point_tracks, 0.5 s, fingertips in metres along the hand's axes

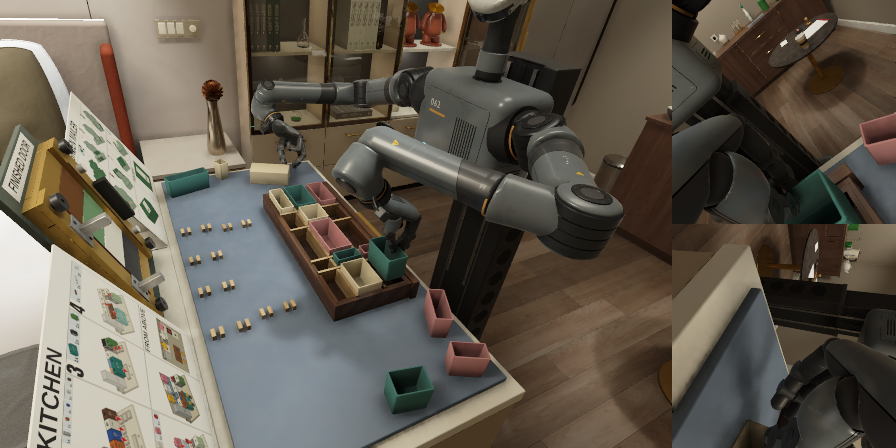R -149 -199 1301, -4 94 -34, 99 8 11, 15, tips 17 31 124, 25 63 125, 6 63 125, -13 40 66. L 131 47 858, -4 81 58, -90 23 -38, 0, tips 16 -39 123, 24 -53 125, 6 -53 124, -14 -43 56. Base. Camera 632, 7 -82 -56
0: (291.6, 129.4, 1.342)
1: (283.3, 160.8, 1.299)
2: (294.3, 161.9, 1.303)
3 thumb: (0.017, 0.031, 0.124)
4 index: (0.025, 0.063, 0.125)
5 middle: (0.006, 0.063, 0.125)
6 ring: (-0.013, 0.040, 0.066)
10: (404.1, 197.2, 0.789)
11: (392.4, 246.2, 0.855)
12: (400.3, 243.9, 0.862)
13 thumb: (0.016, -0.039, 0.123)
14 index: (0.024, -0.053, 0.125)
15 middle: (0.006, -0.053, 0.124)
16 ring: (-0.014, -0.043, 0.056)
base: (0.000, 0.000, 0.000)

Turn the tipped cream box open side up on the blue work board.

0: (291.0, 136.7, 1.330)
1: (284.1, 168.9, 1.289)
2: (292.1, 169.6, 1.292)
3 thumb: (0.017, 0.037, 0.124)
4 index: (0.025, 0.058, 0.125)
5 middle: (0.006, 0.057, 0.125)
10: (401.0, 215.0, 0.810)
11: (389.8, 261.3, 0.877)
12: (397.4, 258.8, 0.885)
13 thumb: (0.019, -0.058, 0.116)
14 index: (0.023, -0.042, 0.120)
15 middle: (0.006, -0.047, 0.121)
16 ring: (-0.013, -0.043, 0.056)
